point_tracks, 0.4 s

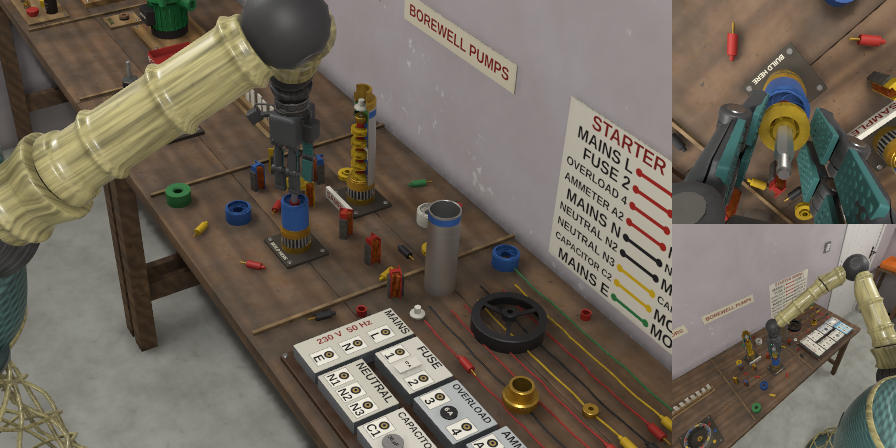R -78 -89 1934, 0 81 59, 48 -52 71, 37. Base. Camera 1248, -1 -80 -59
0: (291.5, 120.3, 1.863)
1: (285.5, 183.0, 1.914)
2: (300.9, 168.3, 1.954)
base: (0.000, 0.000, 0.000)

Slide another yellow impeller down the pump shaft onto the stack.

0: (292.3, 138.9, 1.886)
1: (287.6, 199.2, 1.940)
2: (300.3, 186.7, 1.973)
